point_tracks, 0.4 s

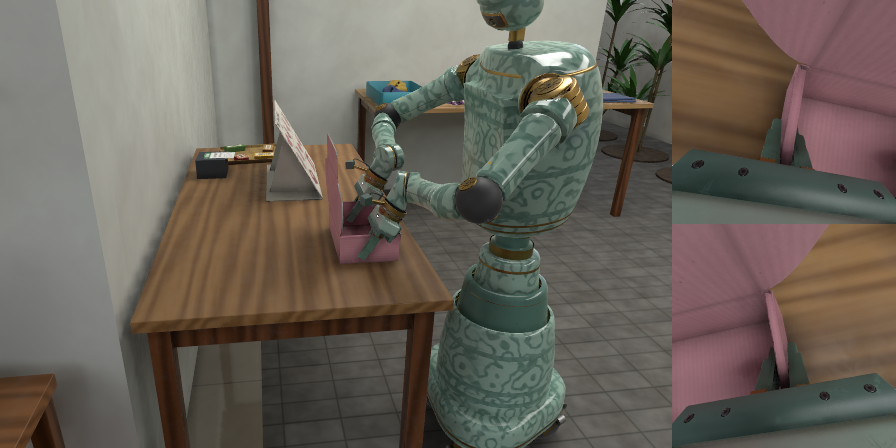R 42 -23 1584, -53 80 29, -13 -41 90, 12. L 70 75 1379, -53 80 28, -12 -40 91, 9. Base. Camera 641, 1 -92 -40
0: (371.1, 182.4, 1.549)
1: (349.9, 217.5, 1.569)
2: (348.2, 213.2, 1.598)
10: (387.5, 214.8, 1.346)
11: (360.9, 249.5, 1.393)
12: (362.8, 254.5, 1.366)
base: (0.000, 0.000, 0.000)

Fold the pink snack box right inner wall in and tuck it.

0: (370.4, 182.7, 1.550)
1: (348.8, 217.0, 1.575)
2: (347.5, 213.5, 1.597)
10: (387.8, 217.6, 1.349)
11: (361.1, 252.1, 1.395)
12: (362.8, 256.8, 1.370)
